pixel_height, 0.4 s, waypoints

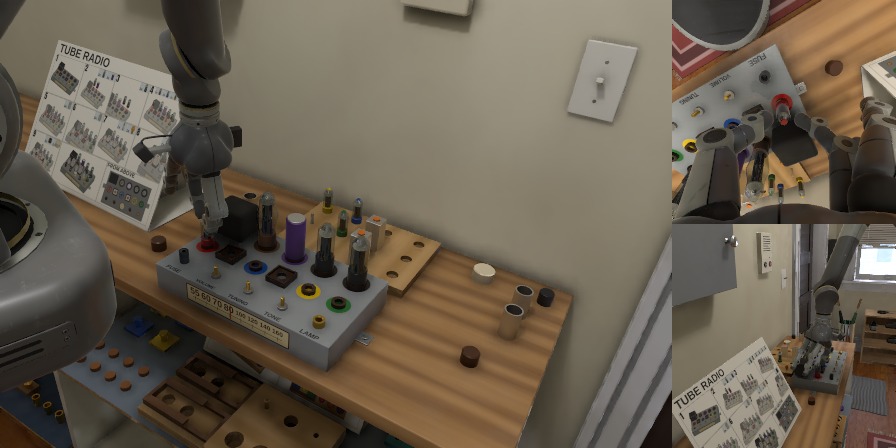R -186 495 811, -2 100 6, -50 -6 87, 28, tips 0 -27 176, 30 105 171, 0 25 178, -30 111 168. Base. Camera 610, 4 52 85, 100 -7 0

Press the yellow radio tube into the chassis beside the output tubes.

R218185155500500500502t500499500i500518487m500501500r500513490 B500500500
